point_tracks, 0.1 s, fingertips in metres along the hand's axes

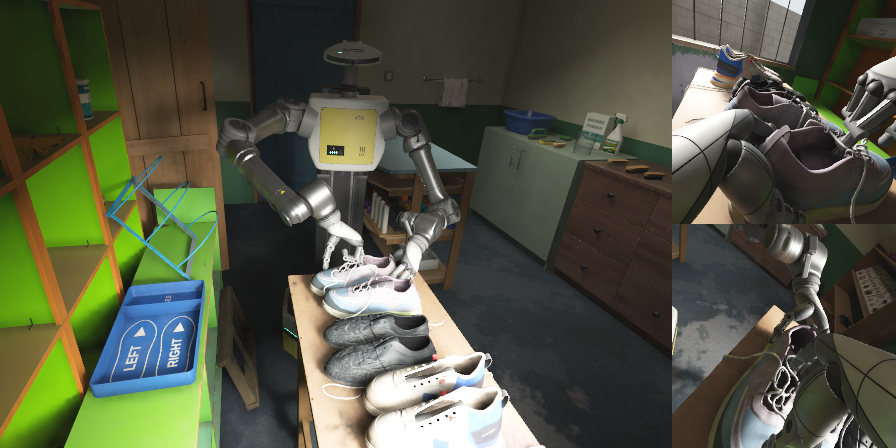R 20 119 1115, -15 93 34, 98 9 19, 58, tips 10 0 134, 16 102 135, 7 47 80, -11 43 71. L 134 161 1151, -80 58 16, -11 -41 91, 66, tips 11 -5 134, 27 -87 136, 8 -88 135, -11 -91 131. Base. Camera 869, 5 -90 -43
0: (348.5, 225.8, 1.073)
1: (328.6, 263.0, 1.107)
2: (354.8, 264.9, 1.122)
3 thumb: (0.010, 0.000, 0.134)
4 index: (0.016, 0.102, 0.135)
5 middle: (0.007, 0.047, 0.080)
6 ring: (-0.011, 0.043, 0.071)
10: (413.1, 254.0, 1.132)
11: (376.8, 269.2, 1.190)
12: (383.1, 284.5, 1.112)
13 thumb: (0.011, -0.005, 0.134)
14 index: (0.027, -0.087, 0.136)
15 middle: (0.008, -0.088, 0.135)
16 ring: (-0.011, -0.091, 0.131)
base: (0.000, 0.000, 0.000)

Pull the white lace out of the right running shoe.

0: (354.8, 224.3, 1.073)
1: (329.3, 259.1, 1.101)
2: (354.6, 264.3, 1.120)
3 thumb: (0.010, 0.001, 0.134)
5 middle: (0.007, 0.048, 0.080)
6 ring: (-0.011, 0.044, 0.071)
10: (412.7, 256.6, 1.136)
11: (377.0, 272.6, 1.188)
12: (382.1, 285.6, 1.124)
13 thumb: (0.016, -0.057, 0.122)
14 index: (0.023, -0.057, 0.129)
15 middle: (0.006, -0.070, 0.131)
16 ring: (-0.011, -0.085, 0.131)
